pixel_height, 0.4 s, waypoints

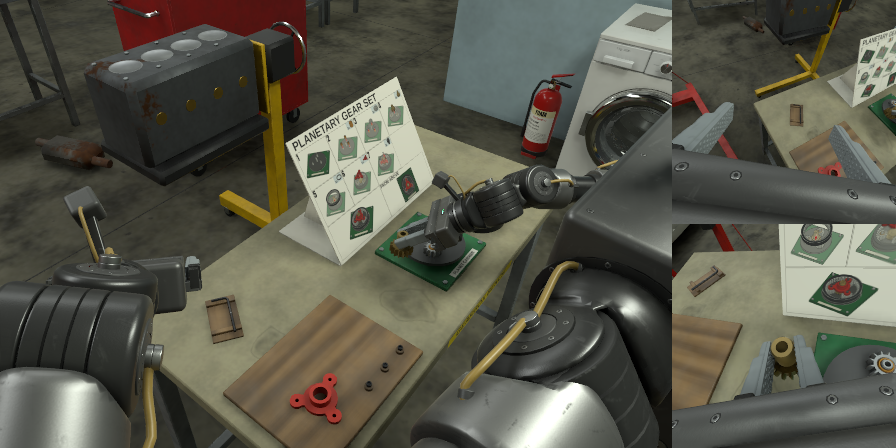R 146 706 802, -77 61 21, 27 0 96, 24. L -222 418 414, -24 56 79, 97 8 24, 110. Base. Camera 821, 1 64 77, 100 -1 0

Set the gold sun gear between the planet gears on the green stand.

R435212120500525500476 L135271403500500500500 B500500500
